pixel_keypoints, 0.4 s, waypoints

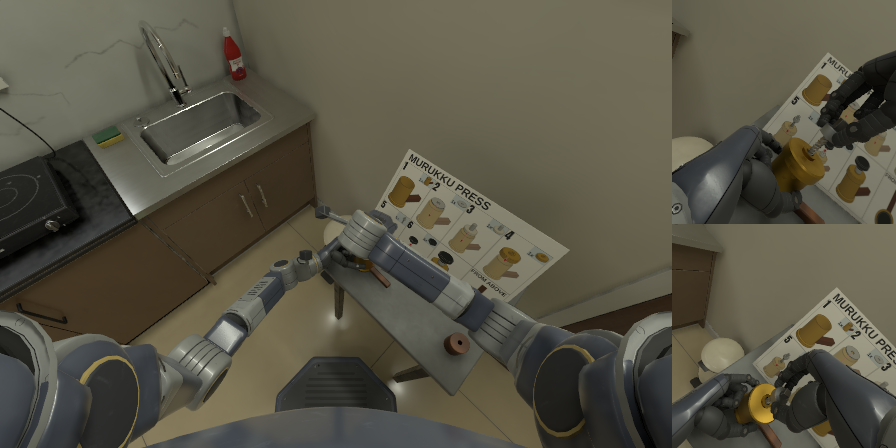R 87 41 708, -1 54 84, 49 -73 48, 18, tips 16 30 124, 24 62 126, 6 63 125, -10 43 56, -22 42 51. L 80 93 791, 95 28 12, -17 83 -53, 34, tips 15 -13 124, 15 -80 125, 6 -45 63, -10 -43 56, -22 -42 51. Base. Head 0 57. Camera 763, 0 -54 -84

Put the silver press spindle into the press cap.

R538485502528527509535519495t500503499i499498499m500499500r500500500l500500500 L487529500525553506526536495t502474495i502525495m500500500r500500500l501501501 B500500500
